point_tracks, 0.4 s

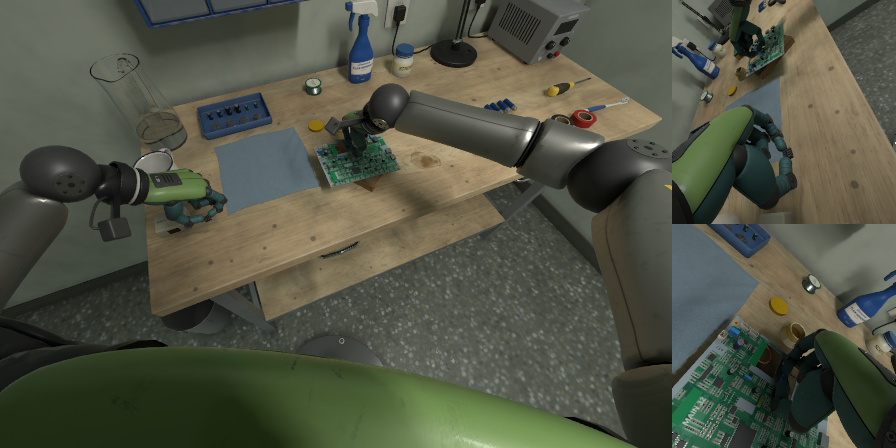R 44 -194 675, 1 48 87, -37 -81 45, 2, tips 18 34 106, 19 58 108, 6 45 63, -10 43 56, -22 42 51. L -263 -14 533, 1 49 87, -79 53 -30, 2, tips 18 -34 106, 19 -57 108, 7 -45 63, -10 -43 56, -22 -42 51. Camera 534, 0 -49 -87
0: (354.4, 108.7, 0.570)
1: (353.6, 151.6, 0.670)
2: (350.2, 145.9, 0.680)
3: (0.018, 0.034, 0.106)
4: (0.019, 0.058, 0.108)
5: (0.006, 0.045, 0.063)
6: (-0.010, 0.043, 0.056)
7: (-0.022, 0.042, 0.051)
10: (175.8, 179.0, 0.428)
11: (202.3, 219.2, 0.529)
12: (212.3, 213.6, 0.536)
13: (0.018, -0.034, 0.106)
14: (0.019, -0.057, 0.108)
15: (0.007, -0.045, 0.063)
16: (-0.010, -0.043, 0.056)
17: (-0.022, -0.042, 0.051)

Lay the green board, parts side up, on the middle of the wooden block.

0: (353.8, 116.8, 0.588)
1: (352.8, 157.2, 0.689)
2: (349.8, 152.1, 0.698)
3: (0.019, 0.043, 0.102)
4: (0.020, 0.049, 0.103)
6: (-0.011, 0.043, 0.056)
10: (205.5, 166.4, 0.441)
11: (226.7, 207.8, 0.542)
12: (235.3, 202.9, 0.548)
13: (0.018, -0.042, 0.102)
14: (0.020, -0.049, 0.103)
16: (-0.010, -0.044, 0.056)
17: (-0.021, -0.042, 0.051)
